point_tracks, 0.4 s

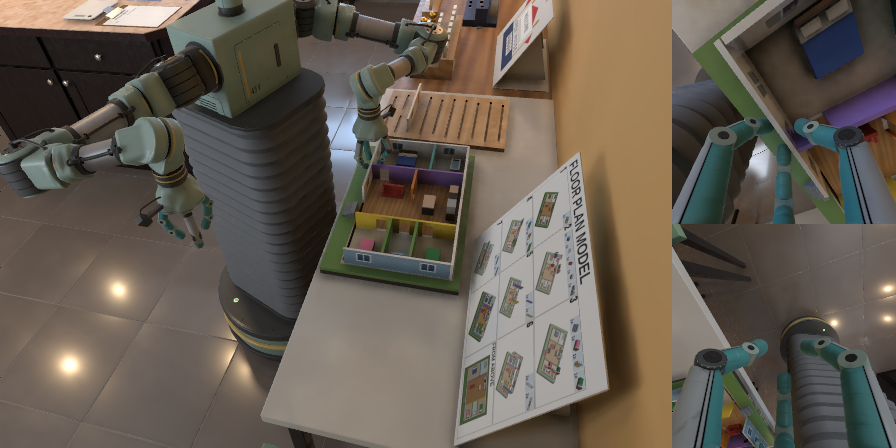R -298 19 1036, 7 70 71, -46 -60 65, 44, tips 0 -30 147, 26 15 147, -26 15 147. L 101 -180 1390, 9 71 70, 96 13 -25, 28, tips 0 22 147, 19 -11 146, -19 -11 146. Base. Camera 928, -8 -71 -70
0: (176.5, 189.1, 0.951)
1: (197.8, 241.5, 1.015)
2: (189.6, 222.9, 1.056)
3: (0.000, -0.030, 0.147)
4: (0.026, 0.015, 0.147)
5: (-0.026, 0.015, 0.147)
10: (368.8, 123.3, 1.306)
11: (379.1, 160.2, 1.384)
12: (362.3, 158.6, 1.396)
13: (0.000, 0.022, 0.147)
14: (0.019, -0.011, 0.146)
15: (-0.019, -0.011, 0.146)
base: (0.000, 0.000, 0.000)

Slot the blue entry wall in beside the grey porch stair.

0: (176.5, 189.0, 0.951)
1: (197.8, 241.5, 1.015)
2: (189.6, 222.8, 1.056)
4: (0.025, 0.015, 0.147)
10: (371.4, 106.4, 1.284)
11: (380.6, 144.8, 1.362)
12: (365.7, 143.6, 1.373)
13: (0.000, 0.018, 0.146)
14: (0.015, -0.009, 0.145)
15: (-0.015, -0.009, 0.145)
